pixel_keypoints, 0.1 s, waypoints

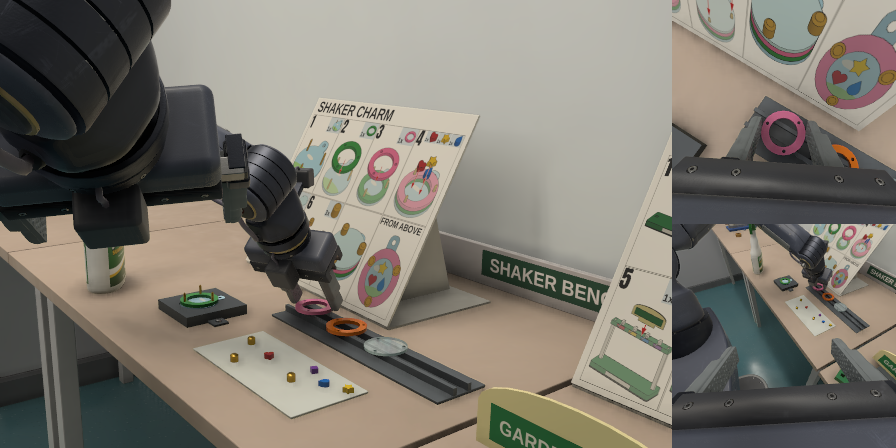R -127 -7 479, -11 30 95, 98 -11 15, 110. L -29 99 1036, 27 65 71, 89 11 -44, 52. Camera 370, 1 -97 -23

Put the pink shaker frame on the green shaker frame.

R263364500192498500402466500 L449505497499596497456585496
